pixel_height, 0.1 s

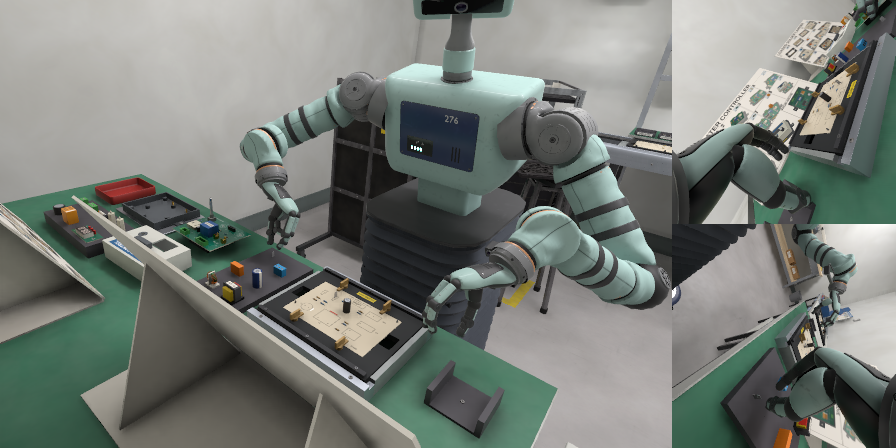R -95 399 731, -26 91 -33, 77 -2 -64, 5, tips 13 27 105, 13 52 105, 5 37 63. L 185 382 476, -31 91 -28, 86 40 32, 52, tips 13 -7 105, 17 -71 105, 3 -71 105. Camera 448, 3 43 90, 100 -7 0

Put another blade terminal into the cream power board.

R273242042501499501501t500500500i500501500m500500500 L445325065500500500501t500500500i500500500m500500500
